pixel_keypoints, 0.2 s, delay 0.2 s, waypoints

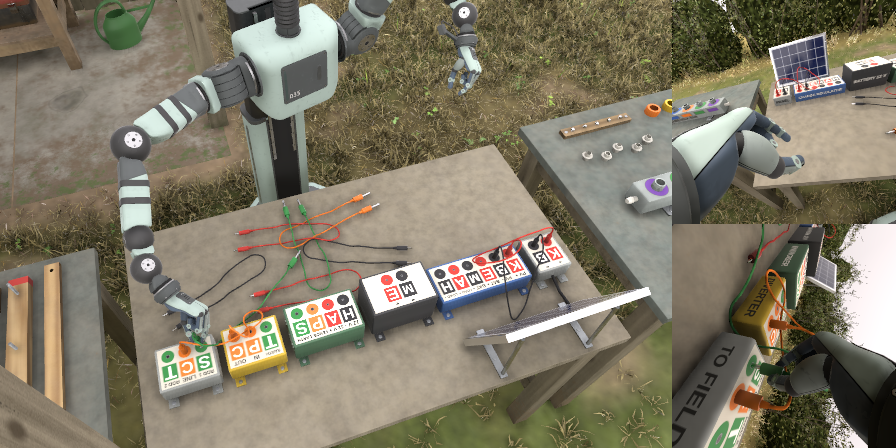R -325 268 1217, 7 99 16, 99 -5 -10, 4, tips 12 29 105, 13 51 106, 6 38 52, -8 36 47. L 347 -392 1496, -41 78 48, -65 -62 44, 14, tips 13 -20 104, 13 -58 105, 6 -37 62, -9 -34 55. Base. Camera 1238, 0 -58 -81

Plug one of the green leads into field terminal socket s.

R357598506359670506365671507t505526488i505473487m500499501r500500500 L641239501615293499622300502t500500500i500500500m499500500r500500500 B500500500
